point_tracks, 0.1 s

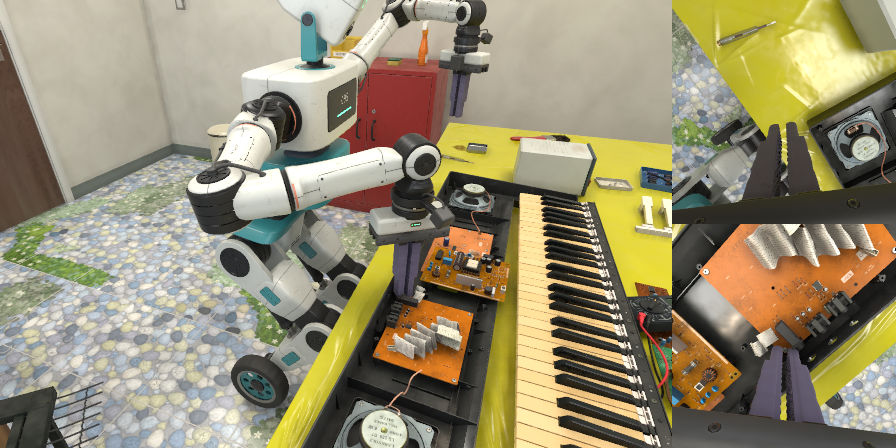R 125 121 754, 1 87 50, -97 12 -20, 6. L 353 -329 1192, 0 87 50, 69 36 -63, 8. Base. Camera 516, 0 -87 -50
0: (407.5, 232.7, 0.694)
1: (408.8, 286.8, 0.757)
2: (395.6, 289.0, 0.751)
10: (461.6, 68.1, 1.131)
11: (459.4, 112.1, 1.183)
12: (451.2, 110.3, 1.200)
base: (0.000, 0.000, 0.000)

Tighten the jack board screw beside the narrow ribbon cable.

0: (409.5, 232.2, 0.695)
1: (411.1, 287.9, 0.753)
2: (397.0, 286.5, 0.757)
10: (461.6, 68.1, 1.132)
11: (459.5, 112.2, 1.183)
12: (451.0, 110.3, 1.201)
